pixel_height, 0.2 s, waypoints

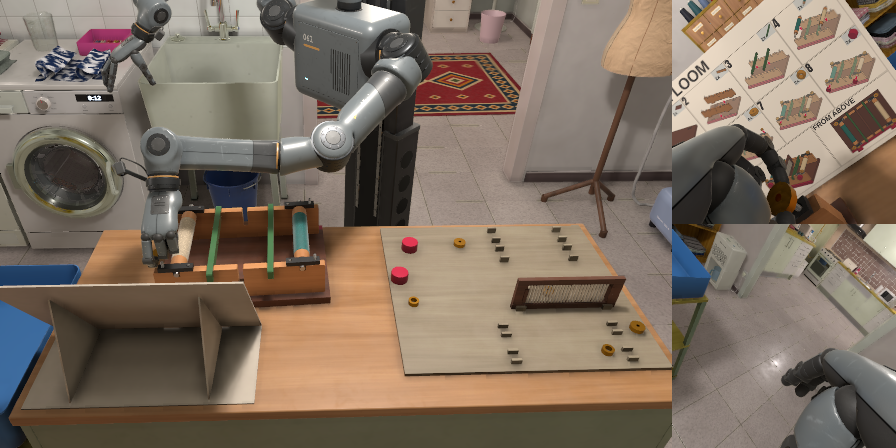R -590 615 1504, 0 100 0, -93 0 -36, 96, tips 17 -13 122, 29 106 123, 6 107 125, -18 107 121. L -343 708 834, 0 100 -1, -9 1 100, 11, tips 17 -27 108, 25 -64 109, 6 -45 64, -13 -42 56. Base. Camera 839, 1 60 80, 100 -1 0

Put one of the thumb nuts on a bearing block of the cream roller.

R130083224 L161258129501500500489t502493498i499509496m500500500r500500500
